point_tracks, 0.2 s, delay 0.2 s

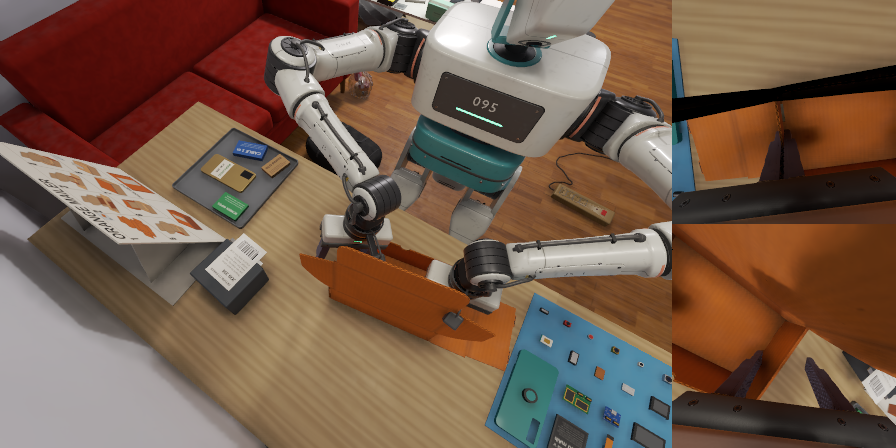R 4 86 725, -23 49 84, -97 -6 -24, 78. L 231 184 718, 0 48 88, -92 -35 19, 2. Base. Camera 735, 0 -48 -88
0: (351.5, 236.7, 0.625)
1: (357.5, 261.4, 0.737)
2: (315.5, 260.2, 0.714)
10: (455.9, 289.2, 0.613)
11: (433.2, 303.0, 0.720)
12: (443.0, 307.0, 0.716)
base: (0.000, 0.000, 0.000)

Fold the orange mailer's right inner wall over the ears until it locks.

0: (365.1, 226.3, 0.626)
1: (354.4, 256.8, 0.733)
2: (324.4, 269.8, 0.668)
10: (453.9, 291.7, 0.625)
11: (432.6, 305.2, 0.732)
12: (441.1, 308.7, 0.728)
